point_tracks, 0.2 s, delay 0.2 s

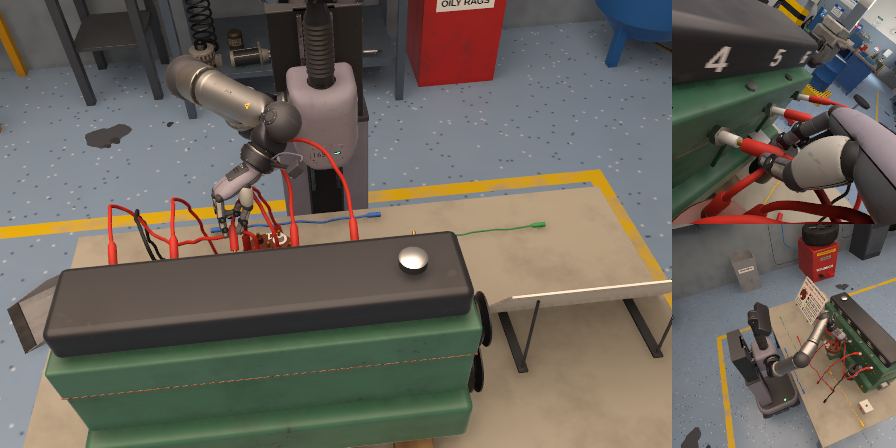R -176 6 1060, 1 88 47, -93 18 -31, 0, tips 21 36 103, 18 58 108, 5 28 62, -8 30 82. Base. Camera 1102, -4 -69 -72
0: (228.2, 163.1, 1.004)
1: (240.4, 225.7, 1.063)
2: (229.2, 227.7, 1.057)
3: (0.021, 0.036, 0.103)
4: (0.018, 0.058, 0.108)
5: (0.005, 0.028, 0.062)
6: (-0.008, 0.030, 0.082)
base: (0.000, 0.000, 0.000)

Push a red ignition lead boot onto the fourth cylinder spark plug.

0: (229.1, 172.6, 1.002)
1: (241.2, 234.7, 1.062)
2: (230.0, 236.8, 1.056)
3: (0.019, 0.044, 0.100)
4: (0.018, 0.053, 0.107)
5: (0.004, 0.029, 0.065)
6: (-0.008, 0.026, 0.077)
